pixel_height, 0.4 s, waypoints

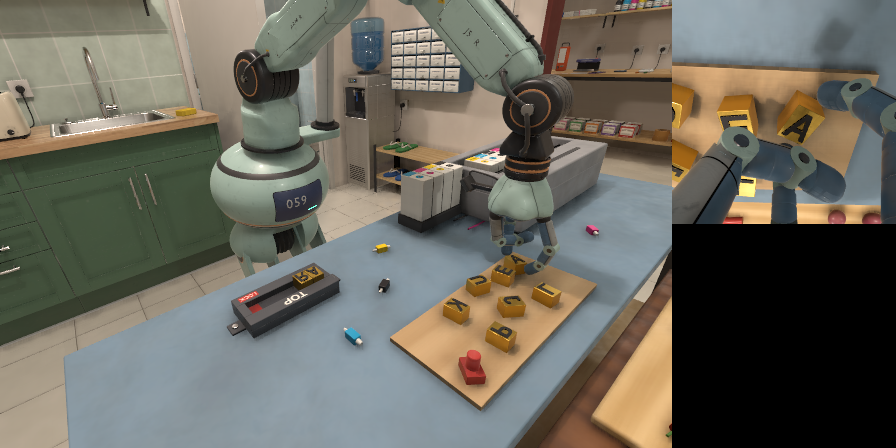R 274 336 502, 0 100 1, 98 0 19, 48, tips 0 29 102, 29 17 147, -29 17 146. Base. Camera 371, -3 45 89, 100 7 0

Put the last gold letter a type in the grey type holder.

R508257034500500500492t500500500i492496500m508495500 B500500500
